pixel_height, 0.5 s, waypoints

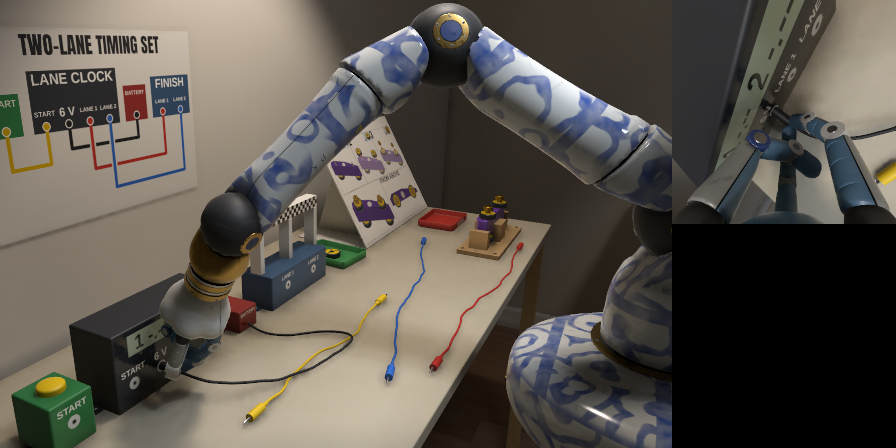R -221 424 708, -41 88 26, 74 48 -47, 21, tips 0 28 99, 8 11 147, -7 11 146. Base. Camera 475, 0 30 95, 100 -1 0

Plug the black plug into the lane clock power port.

R179364046500500501480t500500503i491492495m507491495 B500500500
